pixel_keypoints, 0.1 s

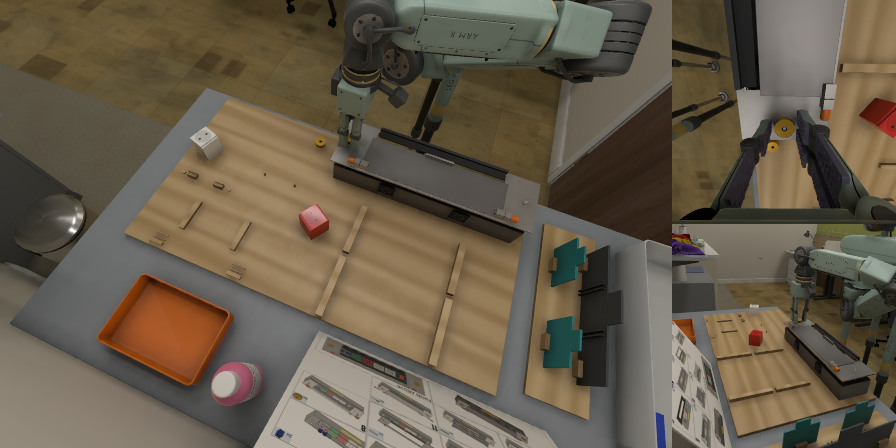R 35 -186 655, -4 42 91, -38 83 -41, 32. Base. Camera 624, 4 -42 -90

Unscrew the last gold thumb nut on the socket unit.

R522297501525357497506376505
